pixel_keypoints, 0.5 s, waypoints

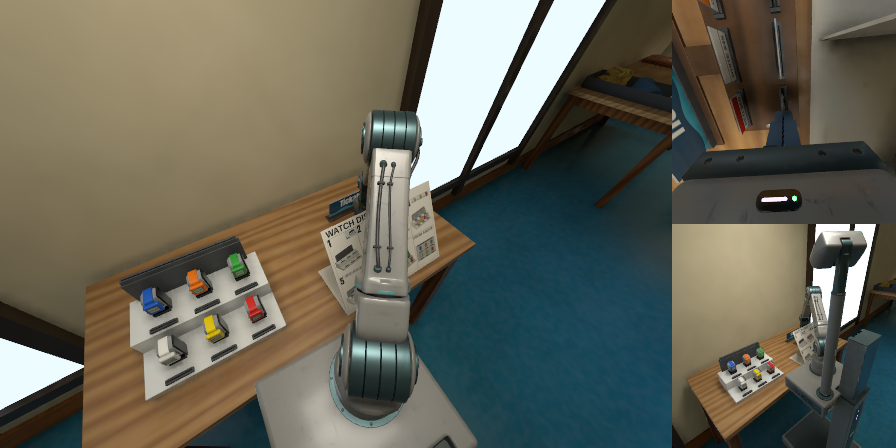R 111 12 975, 0 66 75, 54 63 -56, 1. Base. Camera 787, 0 -67 -74

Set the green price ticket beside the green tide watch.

R518436345516476359517479364
